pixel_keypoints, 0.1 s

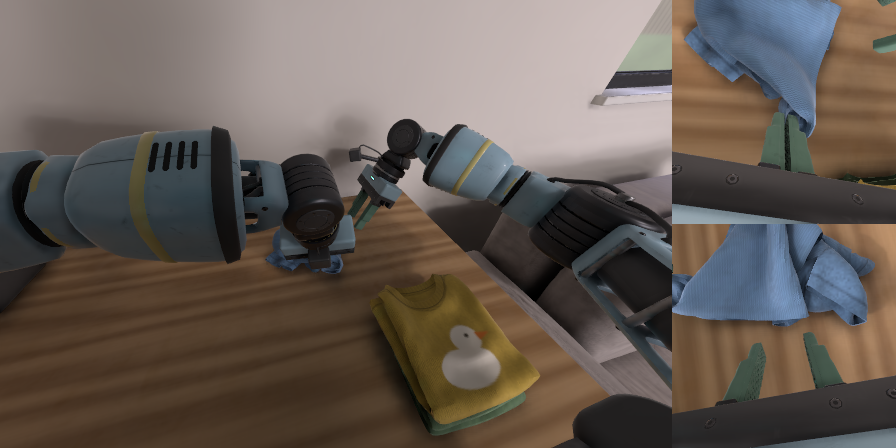R 50 -15 555, -48 76 43, -26 -60 76, 42. L -26 69 439, 3 49 87, 99 -11 3, 2. Base. Head -16 38. Camera 1164, 0 -78 -62

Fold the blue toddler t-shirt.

R545424486523499492515477493 L471504445484550455475552454 B500500500
